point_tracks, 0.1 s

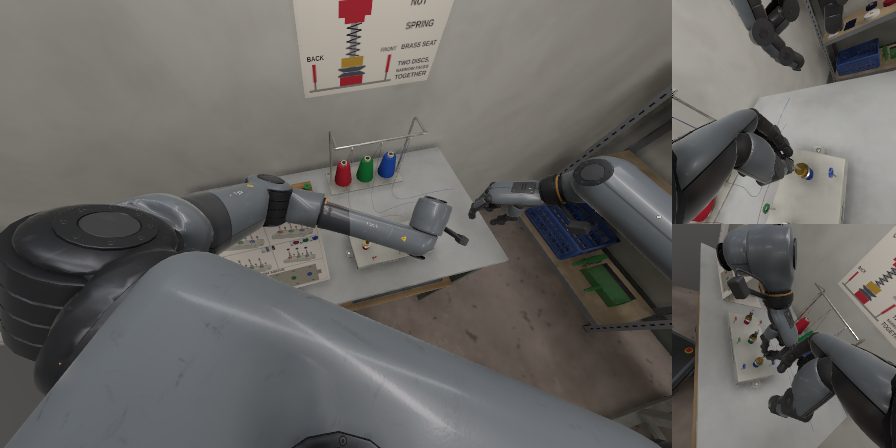R 390 -19 598, 0 48 88, -86 -45 24, 21, tips 17 20 123, 26 72 125, 6 44 75, -13 40 67. L 276 -1 702, 1 47 88, -52 76 -40, 2, tips 17 -39 123, 24 -58 124, 6 -58 124, -14 -43 56. Base. Head 22 62. Camera 741, 0 -47 -88
0: (515.0, 187.8, 0.492)
1: (491.3, 219.1, 0.593)
2: (475.4, 212.3, 0.603)
3: (0.017, 0.020, 0.123)
4: (0.026, 0.072, 0.125)
5: (0.006, 0.044, 0.075)
6: (-0.013, 0.040, 0.067)
10: (439.7, 201.3, 0.596)
11: (423.0, 225.5, 0.698)
12: (425.6, 220.0, 0.707)
13: (0.017, -0.039, 0.123)
14: (0.024, -0.058, 0.124)
15: (0.006, -0.058, 0.124)
16: (-0.014, -0.043, 0.056)
base: (0.000, 0.000, 0.000)
head: (0.380, 1.083)

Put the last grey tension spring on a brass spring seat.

0: (514.8, 187.7, 0.492)
1: (491.1, 219.1, 0.593)
2: (475.3, 212.3, 0.603)
5: (0.006, 0.044, 0.076)
10: (439.4, 201.7, 0.598)
11: (423.0, 225.5, 0.700)
12: (425.3, 220.6, 0.708)
13: (0.018, -0.047, 0.120)
14: (0.024, -0.054, 0.123)
15: (0.006, -0.052, 0.122)
16: (-0.013, -0.043, 0.056)
